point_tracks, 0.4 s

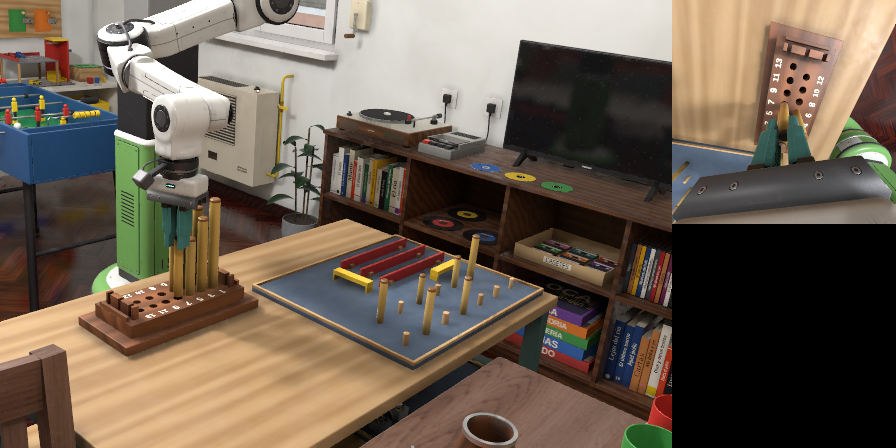R -284 28 1330, -9 94 34, -94 -18 27, 15. Base. Camera 658, 8 -94 -33
0: (177.1, 174.3, 1.290)
1: (184.9, 240.8, 1.325)
2: (167.3, 237.0, 1.335)
base: (0.000, 0.000, 0.000)

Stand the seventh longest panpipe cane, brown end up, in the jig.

0: (177.0, 184.1, 1.295)
1: (180.9, 249.2, 1.333)
2: (171.0, 247.0, 1.338)
